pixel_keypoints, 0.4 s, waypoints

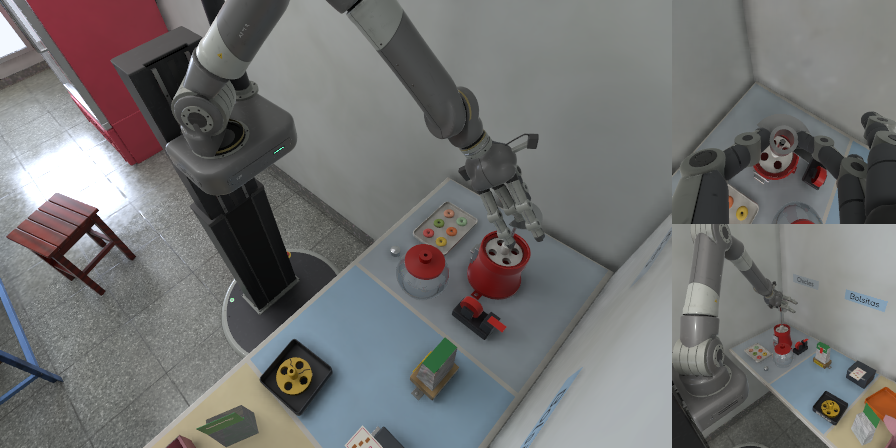R 413 -43 861, 69 62 37, -31 72 -62, 28, tips 0 -27 175, 30 99 175, 0 24 177, -30 95 176. Base. Camera 1012, -10 -60 -79

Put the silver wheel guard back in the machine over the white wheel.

R647461589674501581673515593t500514495i500500500m500480493r500500500 B500500500
